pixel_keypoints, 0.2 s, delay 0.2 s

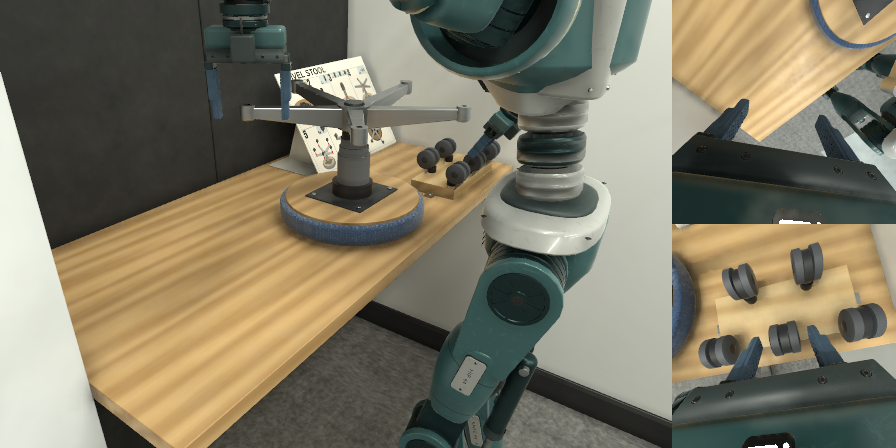R 373 -196 1309, -45 61 66, 58 -36 73, 64. L -130 -175 771, -1 89 45, 100 1 -1, 93. Base. Camera 507, 1 -89 -45

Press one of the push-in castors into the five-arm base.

R659355524624410523635397522 L409205500 B500500500
